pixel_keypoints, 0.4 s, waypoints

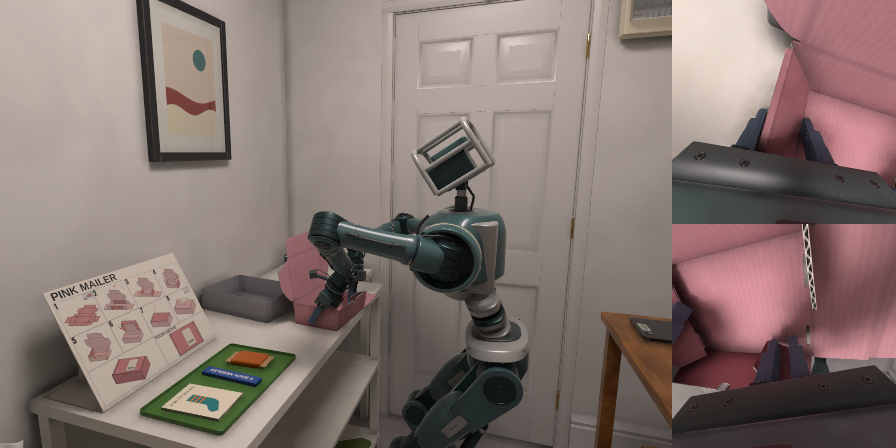R 58 284 1572, -8 99 -7, 33 10 94, 14. L -68 313 1436, -49 80 36, 38 -18 91, 47. Base. Camera 574, -1 -99 -17

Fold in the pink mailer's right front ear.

R517564500513613500516612500 L496597498481633491475642497 B500500500
